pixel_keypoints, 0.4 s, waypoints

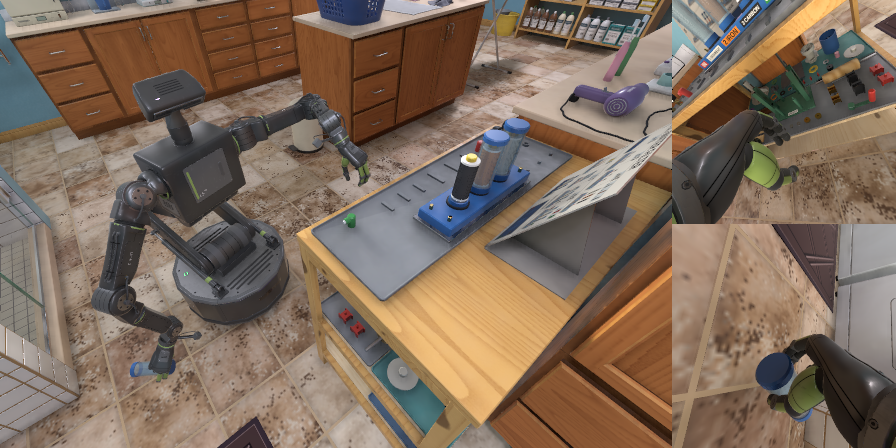R -698 582 1276, -47 54 70, 6 81 -58, 49, tips 15 13 124, 23 77 125, 6 78 125, -10 42 56, -22 42 51. L 68 -162 1154, 7 73 68, -81 -35 46, 41, tips 15 -19 124, 23 -74 126, 6 -75 126, -10 -40 66, -22 -39 60. Base. Camera 1379, -3 -71 -70

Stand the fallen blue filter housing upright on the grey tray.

R331702499330700496326723502t501528494i499487497m500487496r500500500l500500500 L516389499512429497523435501t500501500i500499500m500500500r500500500l500500499 B500500500
